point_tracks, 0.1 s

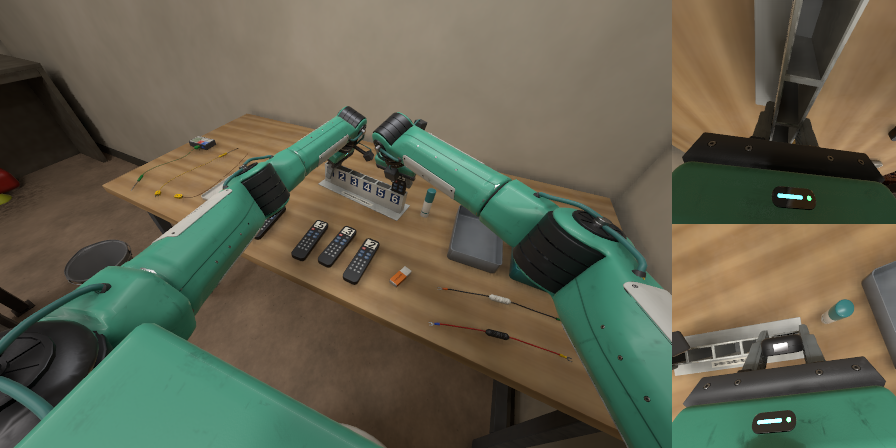R 191 -127 750, 31 33 89, 79 43 -44, 41. L -13 -182 906, -27 53 80, -60 56 -57, 27. Camera 539, 0 -72 -70
0: (396.2, 156.5, 0.643)
1: (390.9, 176.0, 0.763)
2: (409.9, 183.4, 0.736)
10: (341.0, 145.6, 0.810)
11: (327.1, 174.7, 0.893)
12: (335.2, 168.9, 0.919)

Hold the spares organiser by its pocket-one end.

0: (396.3, 157.2, 0.644)
1: (386.7, 175.0, 0.771)
2: (414.6, 185.8, 0.731)
10: (341.1, 145.4, 0.809)
11: (328.1, 173.9, 0.895)
12: (334.5, 169.3, 0.916)
